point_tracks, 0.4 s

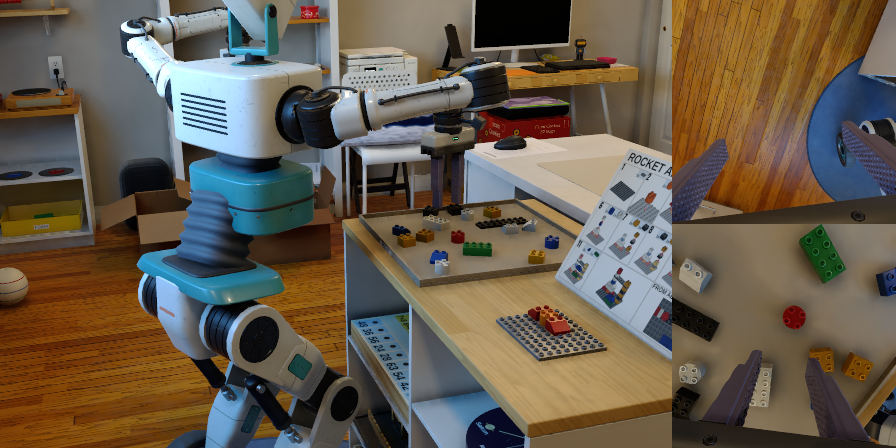R 261 -55 1872, 2 95 31, -80 20 -57, 50. L -271 -336 2303, 3 95 32, 67 22 -71, 128. Base. Camera 640, -3 -95 -32
0: (446.8, 149.5, 1.835)
1: (456.4, 196.7, 1.892)
2: (435.1, 202.2, 1.852)
10: (238.8, 65.0, 2.265)
11: (256.8, 110.0, 2.251)
12: (226.8, 104.0, 2.356)
base: (0.000, 0.000, 0.000)

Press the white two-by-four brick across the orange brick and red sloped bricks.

0: (436.9, 151.7, 1.902)
1: (446.1, 196.9, 1.960)
2: (426.0, 202.6, 1.920)
10: (238.7, 65.0, 2.265)
11: (256.8, 109.9, 2.251)
12: (226.8, 104.1, 2.356)
